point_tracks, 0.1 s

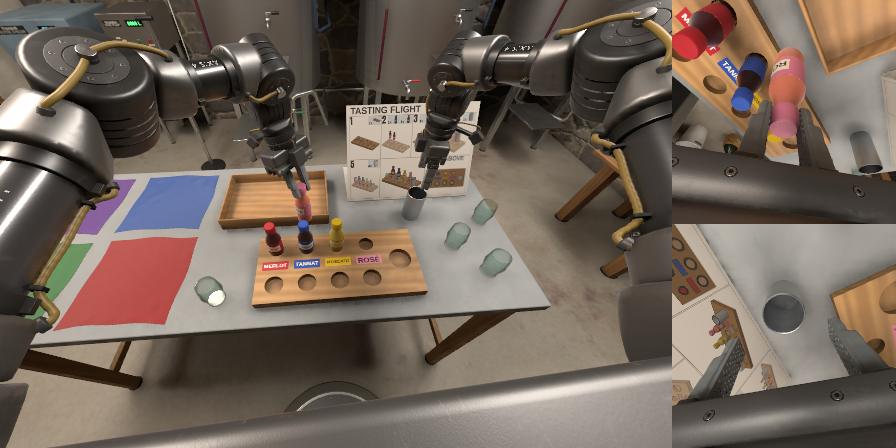R 246 -139 690, 0 64 77, -14 76 -63, 85. L -88 -87 624, 24 74 63, 60 -62 51, 26. Base. Camera 616, 0 -63 -77
0: (436.8, 133.7, 0.597)
1: (421.5, 161.6, 0.723)
2: (424.6, 185.6, 0.656)
10: (282.6, 143.8, 0.549)
11: (306.1, 183.7, 0.636)
12: (294.0, 193.6, 0.613)
base: (0.000, 0.000, 0.000)

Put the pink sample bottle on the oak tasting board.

0: (436.7, 133.7, 0.597)
1: (421.4, 161.7, 0.723)
2: (424.5, 185.6, 0.656)
10: (294.3, 144.3, 0.547)
11: (315.5, 183.3, 0.636)
12: (307.8, 192.4, 0.615)
